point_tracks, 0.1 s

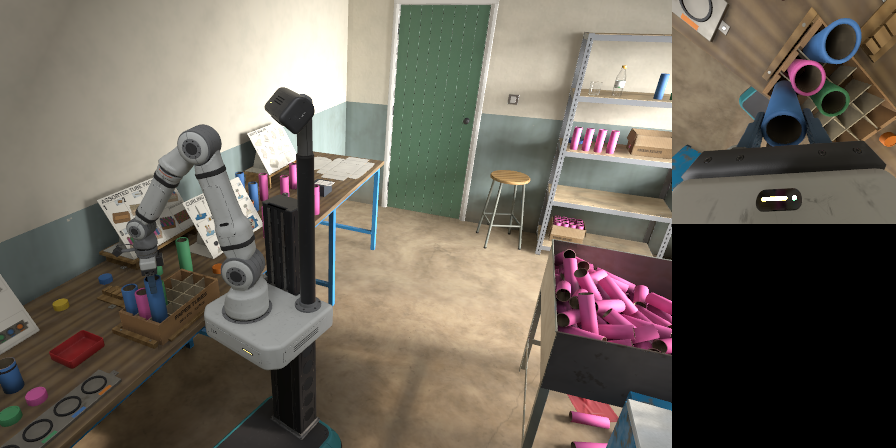R -626 209 1471, -1 90 44, -36 -41 84, 53. Base. Camera 1057, 1 -90 -43
0: (146.5, 253.6, 1.418)
1: (152.7, 289.7, 1.440)
2: (152.6, 278.4, 1.501)
base: (0.000, 0.000, 0.000)

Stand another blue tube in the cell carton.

0: (146.7, 254.6, 1.420)
1: (152.9, 290.5, 1.442)
2: (152.8, 279.5, 1.502)
